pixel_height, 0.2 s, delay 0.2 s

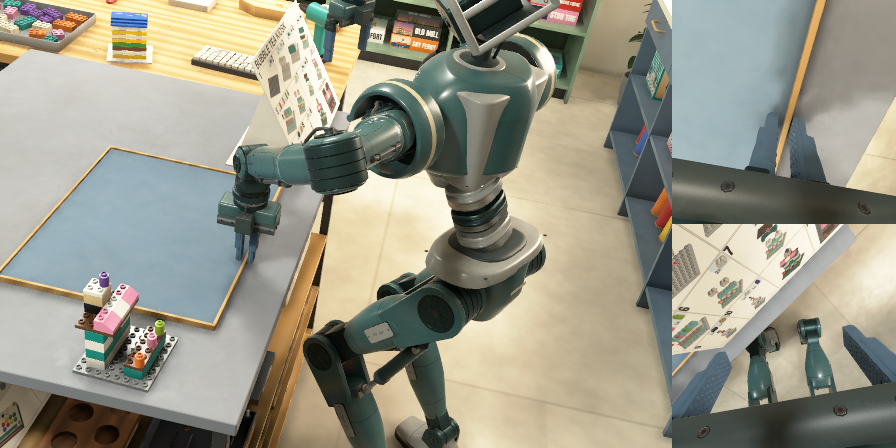R 119 730 1771, 0 100 0, 67 0 74, 110. L -51 959 1257, -1 100 -1, 98 0 -18, 13. Base. Camera 979, 7 57 82, 99 -13 0

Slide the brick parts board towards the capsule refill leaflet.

R345049249 L245253021500500499487 B500500500
